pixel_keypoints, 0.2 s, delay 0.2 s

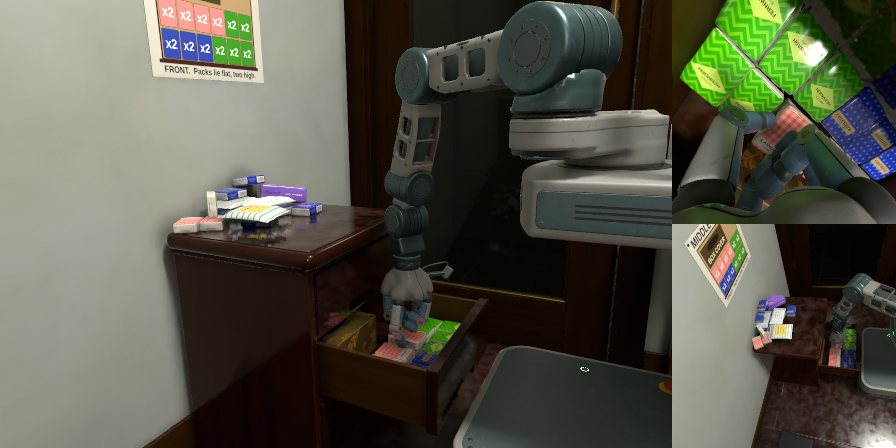R 157 245 1027, 4 97 23, -52 21 -83, 37, tips 0 -28 158, -23 0 97, 0 28 158, 15 0 129. Base. Camera 793, -4 -97 -23

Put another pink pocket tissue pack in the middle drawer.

R569587500576653508563675491t500487500i499500501m500509499r503500498 B500500500
